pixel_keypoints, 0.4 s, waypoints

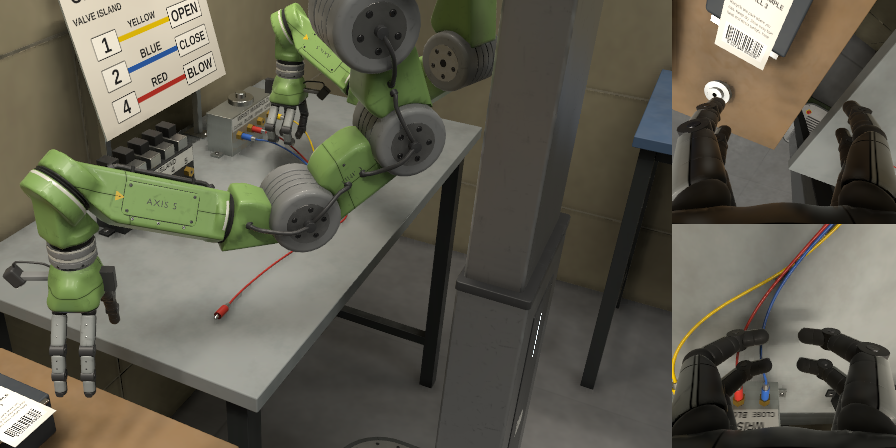R -108 -182 1763, -7 89 45, -29 41 -86, 28, tips 19 -22 131, 18 22 131, -18 22 131, -18 -22 131. L -338 171 1100, -3 85 52, -2 -52 85, 126, tips 18 74 147, 18 -74 147, -18 -74 147, -18 74 147. Base. Camera 836, 3 -85 -52

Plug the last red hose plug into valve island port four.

R436347417436424422438437420t500500500i500501500m500500500r500500500 L241578500 B500500500
